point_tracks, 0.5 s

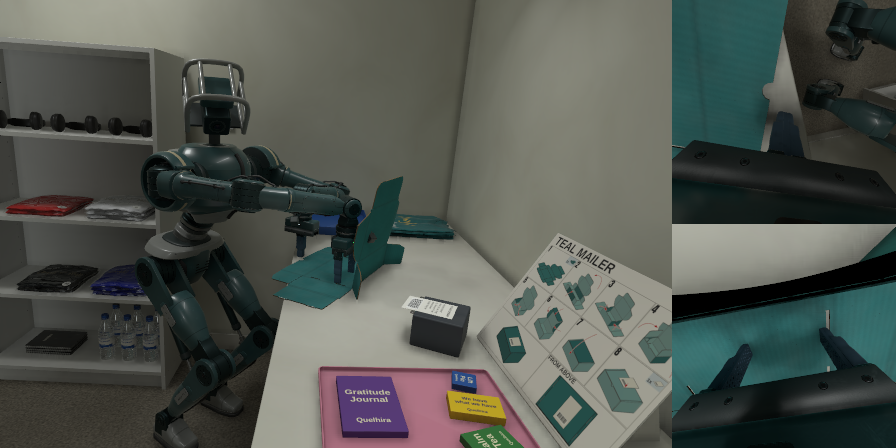R 26 152 1357, -6 97 25, -41 20 -89, 95. L -121 100 1526, -7 97 25, -89 -17 43, 0. Base. Camera 502, 7 -97 -25
0: (346.1, 234.9, 1.327)
1: (350.7, 267.2, 1.408)
2: (336.1, 278.6, 1.306)
10: (301.4, 218.3, 1.496)
11: (297.2, 251.5, 1.530)
12: (302.2, 252.7, 1.522)
base: (0.000, 0.000, 0.000)

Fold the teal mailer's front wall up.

0: (345.9, 240.5, 1.333)
1: (350.2, 272.8, 1.413)
2: (335.4, 284.0, 1.309)
10: (308.0, 217.1, 1.484)
11: (303.5, 250.6, 1.519)
12: (308.6, 251.8, 1.510)
